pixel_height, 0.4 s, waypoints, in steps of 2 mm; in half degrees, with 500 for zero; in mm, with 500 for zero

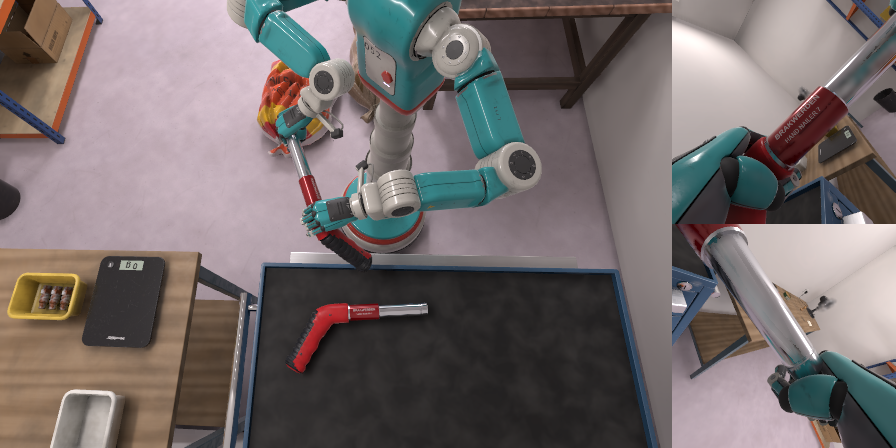R -123 627 387, -11 99 -4, -94 -11 -32, 0, tips 23 41 68, 13 24 44, 4 23 42, -6 22 40, -15 24 37. L -83 607 226, -59 81 0, 78 57 27, 0, tips 9 -25 79, 13 -36 80, 3 -34 79, -7 -32 77, -19 -44 72. Camera 1685, -6 94 33, 100 6 0

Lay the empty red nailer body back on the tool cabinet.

R298142530511502466500t499502499i501506495m499509497r500506495l501503493 L310217540500499500499t506474484i499513494m500500500r500501500l501501500
